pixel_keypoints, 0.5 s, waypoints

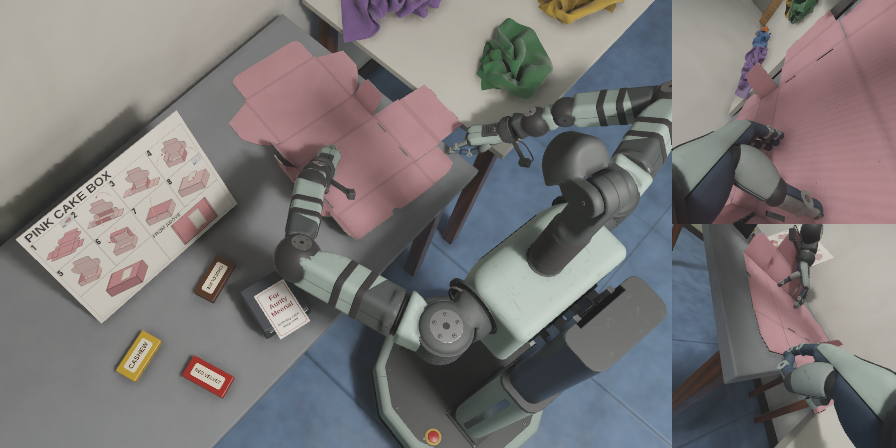R 339 -183 1787, -19 35 92, -97 -18 -14, 0, tips 28 66 79, 24 93 101, 4 34 54, -8 32 49. L -11 -128 1749, -1 34 94, -25 91 -33, 81, tips 13 10 103, 17 -89 104, 4 -89 105, -10 -90 102. Base. Camera 1585, 2 -38 -93

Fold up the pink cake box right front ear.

R649357502634392502627389502t500500501i500500500m500500500r500500500 L495399512489458510500406511t507494501i500501500m498497500r500500500 B500500500
